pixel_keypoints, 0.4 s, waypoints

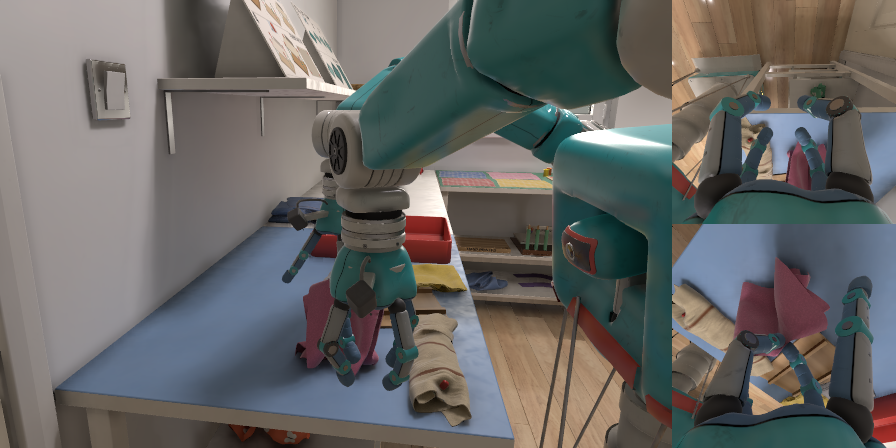R 10 83 703, 0 97 23, 0 -23 97, 0, tips 0 -8 120, 83 0 119, 0 6 120, -84 0 118. L 35 141 469, 0 97 24, -82 14 -56, 43, tips 0 29 123, 28 0 123, 0 -28 123, -28 0 123. Base. Camera 371, 0 -97 -24

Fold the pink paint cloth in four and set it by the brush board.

R509468524508586523508579522t500516489i502500498m500477483r499500500 L536537500506723497559693503t500501500i500500500m500499500r500500500 B500500500
